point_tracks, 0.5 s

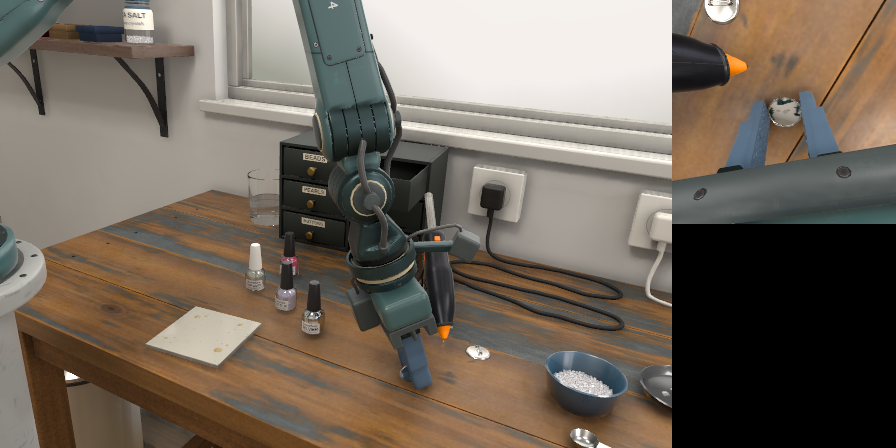R 87 157 599, 29 87 40, 22 35 -91, 28. Camera 368, 4 -94 -35
0: (386.0, 275.1, 0.551)
1: (406.1, 352.3, 0.621)
2: (421.2, 378.0, 0.577)

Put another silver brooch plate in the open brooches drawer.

0: (379.6, 220.8, 0.547)
1: (402.5, 309.4, 0.607)
2: (410.0, 318.5, 0.589)
